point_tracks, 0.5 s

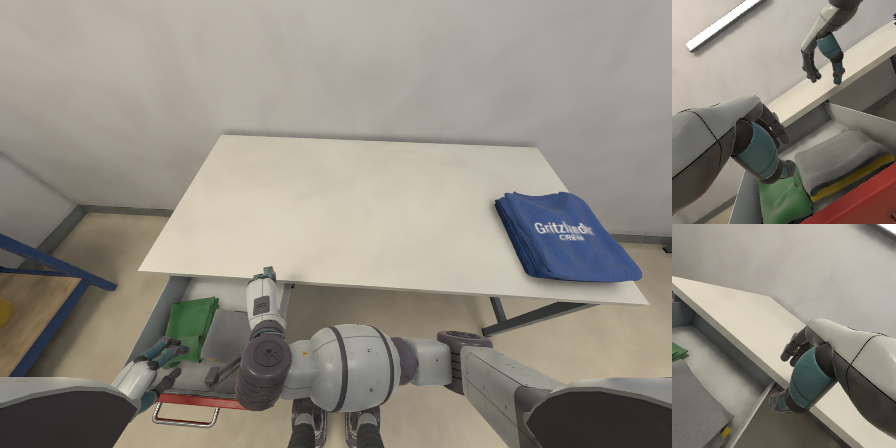R -184 202 617, -8 27 96, -21 -95 25, 63, tips 21 16 153, 30 99 155, 6 99 154. L -396 345 558, 10 14 99, -17 98 -12, 32, tips 22 -31 153, 30 -83 154, 6 -84 154. Base. Head 0 55. Camera 1488, 0 -57 -82
0: (257.0, 298.7, 0.501)
1: (270.2, 312.0, 0.606)
2: (266.2, 281.2, 0.627)
3: (0.021, 0.016, 0.153)
4: (0.030, 0.099, 0.155)
5: (0.006, 0.099, 0.154)
10: (127.0, 390.2, 0.440)
11: (173.3, 372.3, 0.555)
12: (178.6, 350.5, 0.561)
13: (0.022, -0.031, 0.153)
14: (0.030, -0.083, 0.154)
15: (0.006, -0.084, 0.154)
base: (0.000, 0.000, 0.000)
head: (0.001, 0.959)

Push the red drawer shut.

0: (291.1, 268.4, 0.518)
1: (298.1, 285.7, 0.624)
2: (291.6, 256.9, 0.642)
3: (0.021, 0.017, 0.153)
4: (0.030, 0.100, 0.154)
5: (0.006, 0.100, 0.155)
10: (114.0, 429.0, 0.413)
11: (166.5, 394.9, 0.532)
12: (169.6, 374.1, 0.533)
13: (0.021, -0.033, 0.153)
14: (0.030, -0.083, 0.155)
15: (0.006, -0.083, 0.154)
